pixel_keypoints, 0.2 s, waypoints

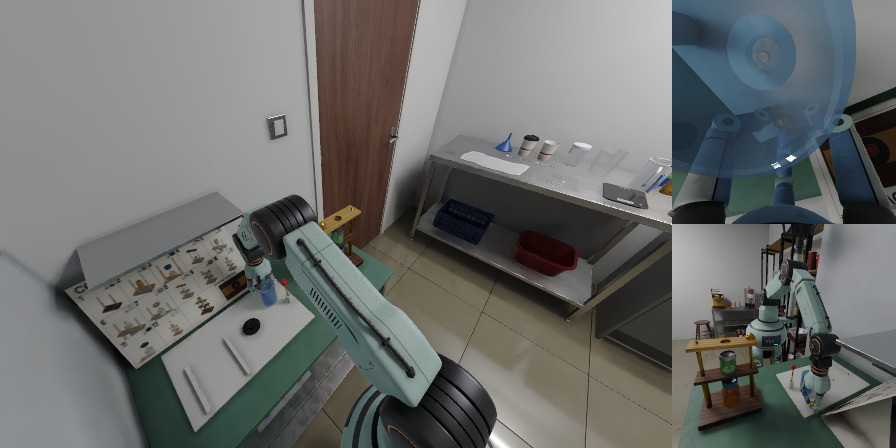R -284 242 886, -1 76 64, -98 -13 14, 21, tips 0 -17 147, 16 9 147, -17 10 147. Base. Camera 781, 0 -77 -64

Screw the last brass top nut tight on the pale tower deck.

R419548466429579469423578467t500514492i481489488m519489488 B500500500
